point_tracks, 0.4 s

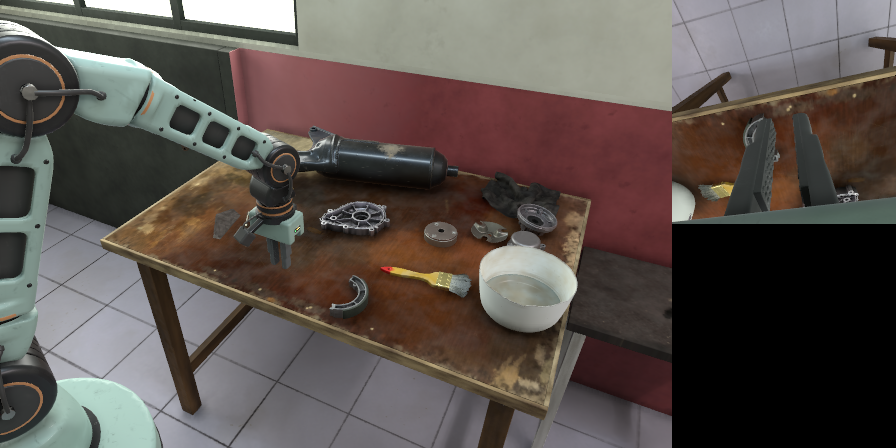R -104 84 963, 2 82 57, -87 -27 41, 15. Camera 787, -1 -82 -57
0: (275.0, 214.8, 0.894)
1: (288.0, 269.7, 0.955)
2: (272.9, 264.2, 0.970)

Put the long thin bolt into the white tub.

0: (267.9, 203.3, 0.964)
1: (277.0, 257.1, 1.020)
2: (269.3, 248.3, 1.045)
